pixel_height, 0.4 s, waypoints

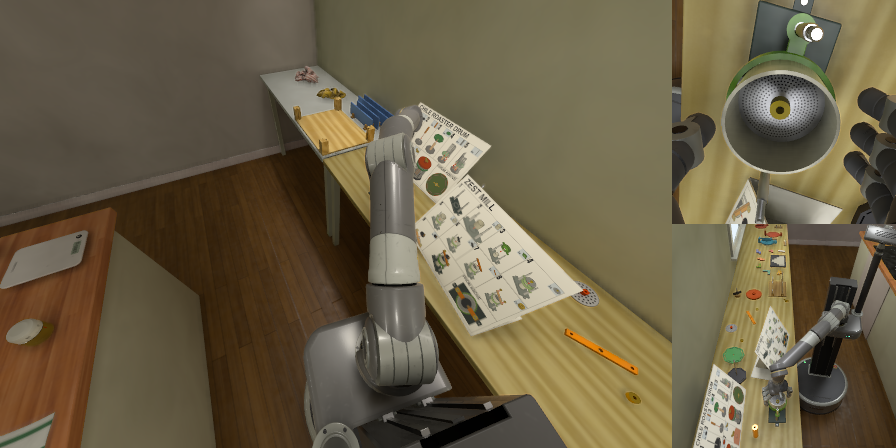R 262 679 796, 0 100 0, 79 0 61, 113, tips 0 -70 176, 30 67 179, 0 67 178, -30 67 178. Base. Head -16 52. Camera 825, 0 78 62, 100 0 0

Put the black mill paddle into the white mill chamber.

R395173210500500500501t500499500i500500500m500500500r500500500 E500500
